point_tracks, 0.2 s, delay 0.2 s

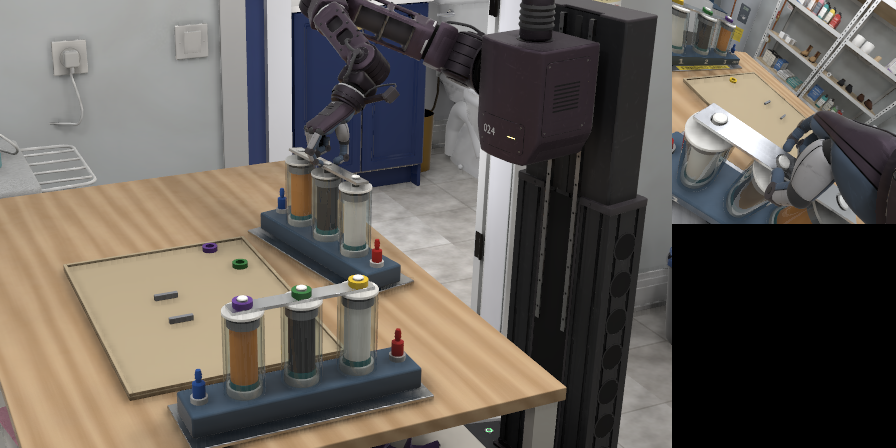R -16 -102 1994, -2 98 20, -81 10 -58, 14, tips 14 21 91, 15 56 92, 5 38 52, -9 36 47, -18 35 43. Base. Camera 847, 1 -92 -38
0: (327.4, 98.3, 1.970)
1: (333.9, 165.2, 2.004)
2: (318.5, 166.5, 1.984)
3: (0.014, 0.021, 0.091)
4: (0.015, 0.056, 0.092)
5: (0.005, 0.038, 0.052)
6: (-0.009, 0.036, 0.047)
7: (-0.018, 0.035, 0.043)
base: (0.000, 0.000, 0.000)

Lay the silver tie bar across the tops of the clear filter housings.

0: (321.4, 103.9, 1.967)
1: (331.1, 169.5, 2.003)
2: (321.9, 171.6, 1.993)
3: (0.015, 0.028, 0.088)
4: (0.016, 0.048, 0.089)
7: (-0.018, 0.036, 0.043)
